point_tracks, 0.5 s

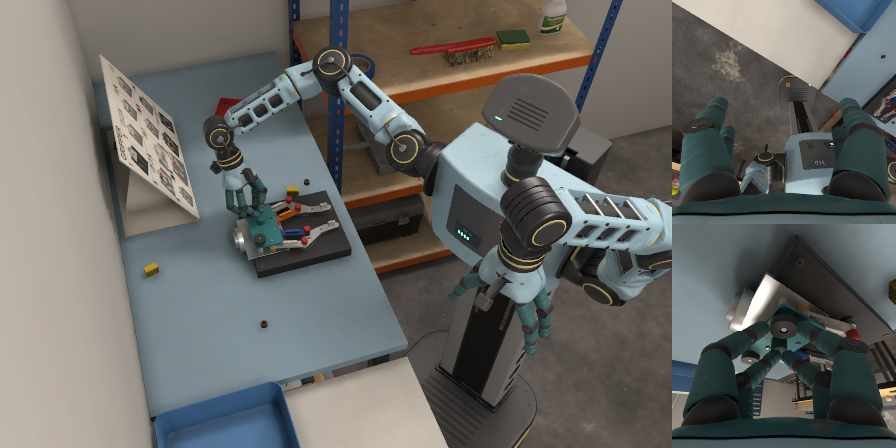R -205 -38 1708, 31 79 54, 59 -60 54, 28, tips 19 -23 131, 19 21 131, -19 4 130, -19 -11 133. L 239 129 1006, -2 65 76, -74 -52 43, 112, tips 19 66 131, 19 -66 131, -19 -66 131, -19 66 131. Base. Camera 1375, 2 -65 -76
0: (233.8, 167.8, 1.644)
1: (246.3, 213.5, 1.695)
2: (258.9, 202.2, 1.721)
3: (0.019, -0.023, 0.131)
4: (0.019, 0.021, 0.131)
5: (-0.019, 0.004, 0.130)
6: (-0.019, -0.011, 0.133)
10: (516.2, 261.6, 0.914)
11: (461.3, 286.0, 1.034)
12: (537.0, 337.9, 0.978)
13: (0.019, 0.066, 0.131)
14: (0.019, -0.066, 0.131)
15: (-0.019, -0.066, 0.131)
16: (-0.019, 0.066, 0.131)
base: (0.000, 0.000, 0.000)

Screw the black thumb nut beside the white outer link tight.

0: (234.2, 169.9, 1.643)
1: (251.3, 211.9, 1.703)
2: (257.7, 204.6, 1.719)
3: (0.018, -0.012, 0.127)
4: (0.019, 0.006, 0.126)
5: (-0.019, -0.008, 0.123)
6: (-0.019, 0.010, 0.123)
10: (517.4, 261.1, 0.914)
11: (462.4, 285.6, 1.033)
12: (538.1, 337.5, 0.977)
